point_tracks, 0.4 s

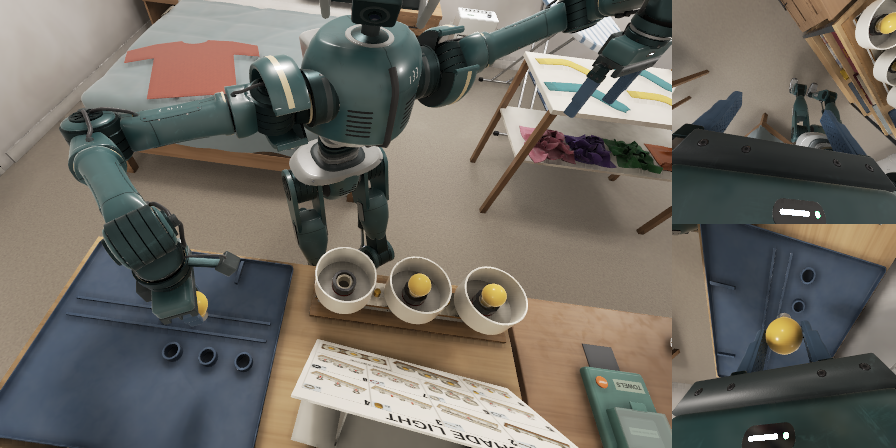R -243 137 541, -7 58 81, 34 78 -53, 47. L 508 -240 628, -7 58 81, -89 33 -32, 110. Base. Camera 736, 7 -58 -81
0: (167.4, 270.7, 0.444)
1: (190.5, 286.0, 0.559)
2: (194.3, 321.7, 0.524)
10: (643.2, 38.0, 0.531)
11: (569.9, 109.2, 0.608)
12: (611.6, 95.1, 0.649)
base: (0.000, 0.000, 0.000)

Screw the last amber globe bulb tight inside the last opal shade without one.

0: (210.3, 259.9, 0.458)
1: (215.5, 283.4, 0.565)
2: (240.2, 303.8, 0.546)
10: (643.0, 38.1, 0.531)
11: (569.8, 109.3, 0.608)
12: (611.4, 95.3, 0.649)
